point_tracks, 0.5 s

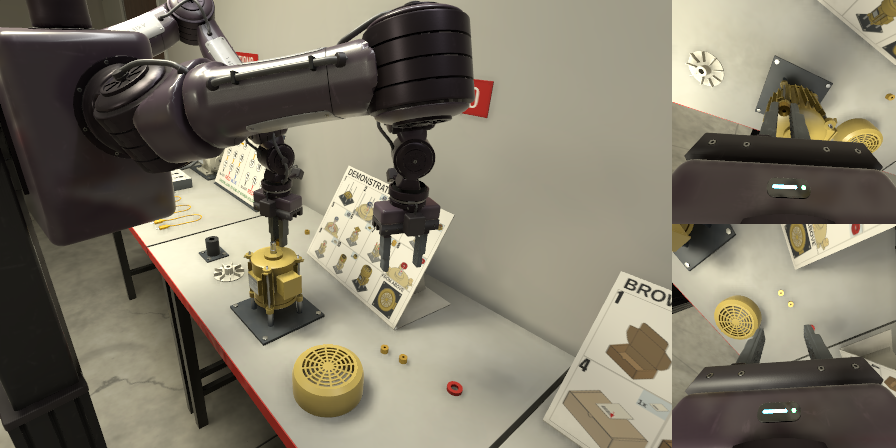R 124 72 767, -2 90 44, 96 -10 25, 56. L -138 38 977, -2 90 43, 84 25 -48, 16. Base. Camera 635, 2 -90 -43
0: (406.3, 202.5, 0.715)
1: (381.4, 263.2, 0.758)
2: (418.4, 258.4, 0.776)
10: (276.2, 192.4, 0.925)
11: (283.8, 240.9, 0.968)
12: (272.4, 236.9, 0.985)
base: (0.000, 0.000, 0.000)

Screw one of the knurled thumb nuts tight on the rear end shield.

0: (406.2, 202.4, 0.715)
1: (381.4, 263.2, 0.758)
2: (418.4, 258.3, 0.776)
10: (276.7, 192.1, 0.926)
11: (286.6, 241.5, 0.965)
12: (270.5, 235.7, 0.990)
